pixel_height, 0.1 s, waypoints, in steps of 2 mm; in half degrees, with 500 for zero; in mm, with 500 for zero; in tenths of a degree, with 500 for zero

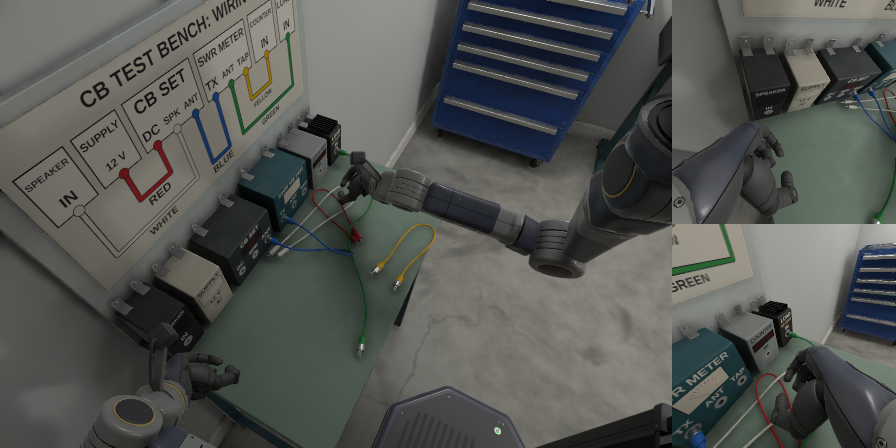R 5 679 604, -65 75 9, 19 5 98, 8, tips 18 30 107, 18 64 108, 7 43 75, -10 40 66, -22 39 59. L -182 652 194, 64 70 32, 74 -47 -48, 11, tips 17 -28 106, 18 -66 108, 6 -43 74, -10 -40 66, -21 -39 60. Base. Camera 1602, 0 80 60, 100 1 0

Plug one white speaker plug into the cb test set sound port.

R344187458500498491501t500500499i500500500m500500500r500501499l500500500 L228365475500500500501t500501500i499500500m500500501r500501500l500500499 B500500500
